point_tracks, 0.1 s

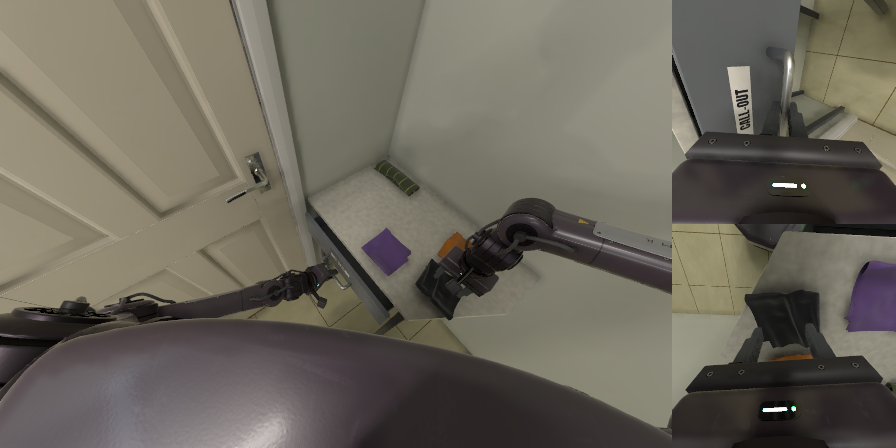R 308 161 608, 0 54 84, -68 -62 39, 61. L -11 186 836, 60 0 80, -54 73 41, 12. Base. Head 9 57. Camera 1487, 0 -54 -84
0: (471.4, 265.7, 0.507)
1: (462.1, 293.5, 0.592)
2: (435.7, 271.9, 0.624)
10: (310.0, 279.6, 0.740)
11: (329.8, 275.7, 0.842)
12: (334.4, 270.2, 0.829)
base: (0.000, 0.000, 0.000)
head: (0.152, 0.998)

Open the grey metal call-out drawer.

0: (471.2, 265.9, 0.506)
1: (462.0, 293.6, 0.592)
2: (435.6, 272.0, 0.623)
10: (302.3, 284.7, 0.731)
11: (324.0, 279.3, 0.831)
12: (326.9, 275.8, 0.823)
